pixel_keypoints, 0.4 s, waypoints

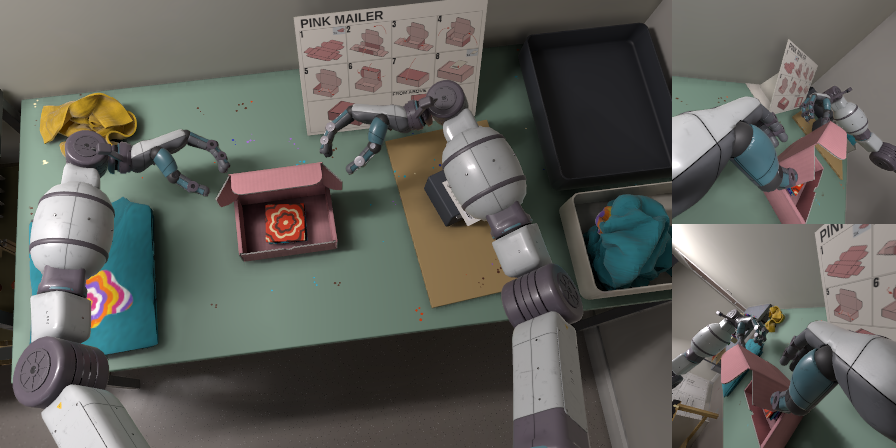R 9 -146 1275, -60 80 10, -73 -59 36, 52, tips 21 22 153, 30 94 155, 5 94 154. L -267 -103 1262, 80 58 15, -48 77 -42, 52, tips 21 -21 153, 29 -94 155, 6 -94 155. Base. Camera 2106, 0 -30 -95

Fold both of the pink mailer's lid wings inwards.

R536332498516414497490384499t500500500i499501500 L329377497367444499384410496t500500500i500500500 B500500500
